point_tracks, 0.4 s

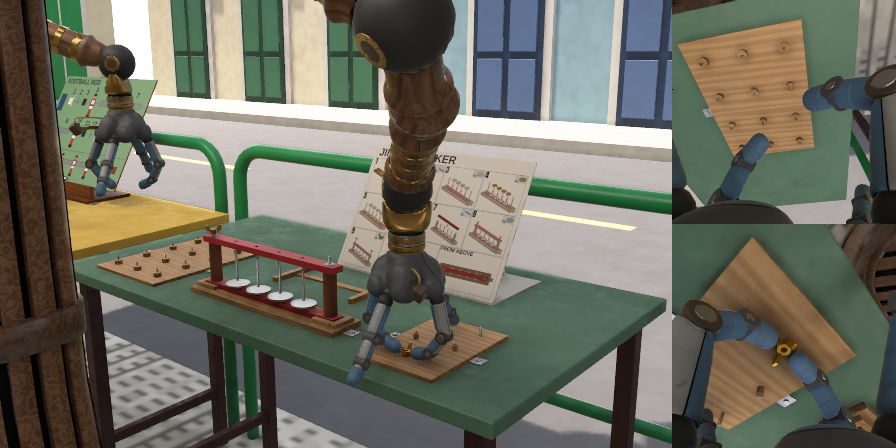R 116 215 1270, 2 97 24, -77 -14 63, 24, tips 0 -22 163, 137 0 165, 0 22 162, -146 0 157. L -487 -89 1796, 2 97 24, -99 -1 13, 55, tips 0 38 168, 146 0 157, 0 -37 168, -146 0 157. Base. Camera 520, -2 -97 -24
0: (405.6, 284.2, 1.241)
1: (416.3, 356.7, 1.256)
2: (394.6, 350.1, 1.283)
3: (0.000, -0.022, 0.163)
4: (0.137, 0.000, 0.165)
5: (0.000, 0.022, 0.162)
6: (-0.146, 0.000, 0.157)
10: (122.2, 133.8, 1.767)
11: (111.3, 185.0, 1.801)
12: (142.1, 185.2, 1.791)
13: (0.000, 0.038, 0.168)
14: (0.146, 0.000, 0.157)
15: (0.000, -0.037, 0.168)
16: (-0.146, 0.000, 0.157)
base: (0.000, 0.000, 0.000)

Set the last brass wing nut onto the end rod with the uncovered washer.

0: (405.5, 285.3, 1.241)
1: (414.9, 357.2, 1.258)
2: (396.1, 351.5, 1.282)
3: (0.000, -0.018, 0.163)
4: (0.146, 0.000, 0.157)
5: (0.000, 0.019, 0.162)
6: (-0.146, 0.000, 0.158)
10: (122.1, 133.9, 1.767)
11: (111.2, 185.1, 1.801)
12: (142.1, 185.2, 1.791)
14: (0.147, 0.000, 0.157)
